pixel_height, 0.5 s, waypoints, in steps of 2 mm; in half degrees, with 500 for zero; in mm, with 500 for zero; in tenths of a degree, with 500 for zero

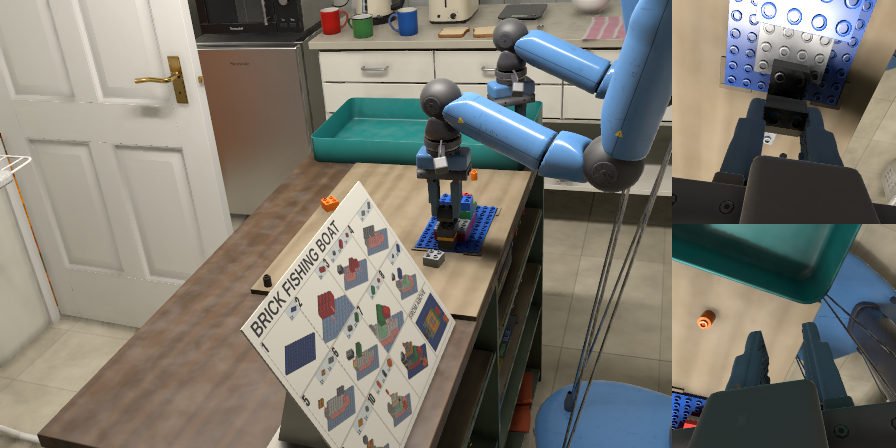R 326 685 1669, 0 100 0, 99 0 16, 30. L 136 697 1347, 0 100 0, 94 0 -34, 31. Base. Camera 1657, -5 46 88, 99 11 0

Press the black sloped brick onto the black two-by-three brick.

R510132486 L445212476500502500470 B500500500
